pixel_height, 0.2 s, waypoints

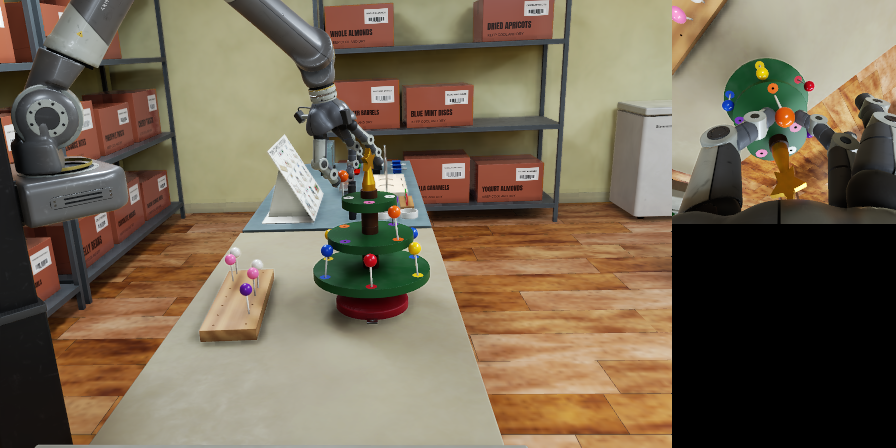R 1 273 1330, 18 98 12, 69 -21 70, 23, tips 0 -23 176, 30 100 173, 0 23 178, -30 100 174. Base. Camera 580, -1 28 96, 100 4 0

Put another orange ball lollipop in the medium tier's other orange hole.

R341178293502499499485t500505498i500500500m500492498r500500500 B500500500
